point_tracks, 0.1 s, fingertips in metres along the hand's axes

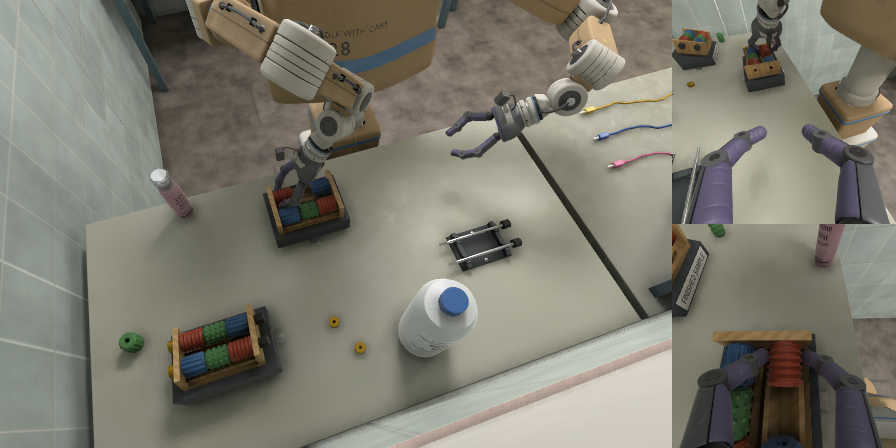R -133 -67 933, -56 60 56, -31 -79 53, 36, tips 0 -25 146, 0 27 147. L 279 -193 902, -84 29 46, -7 -89 45, 40, tips 0 29 146, 0 -28 147. Base. Camera 882, 0 -45 -90
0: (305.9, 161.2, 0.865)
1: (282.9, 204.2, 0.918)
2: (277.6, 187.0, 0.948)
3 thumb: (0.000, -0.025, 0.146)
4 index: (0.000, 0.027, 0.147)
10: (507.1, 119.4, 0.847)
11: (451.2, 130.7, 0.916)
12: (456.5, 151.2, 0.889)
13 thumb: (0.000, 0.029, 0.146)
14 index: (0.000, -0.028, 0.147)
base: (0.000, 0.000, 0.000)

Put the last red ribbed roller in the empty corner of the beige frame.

0: (306.0, 161.3, 0.865)
1: (283.1, 204.9, 0.917)
2: (277.5, 186.5, 0.949)
3 thumb: (0.000, -0.028, 0.146)
4 index: (0.000, 0.028, 0.147)
10: (507.1, 119.4, 0.846)
11: (451.2, 130.7, 0.916)
12: (456.5, 151.3, 0.888)
base: (0.000, 0.000, 0.001)
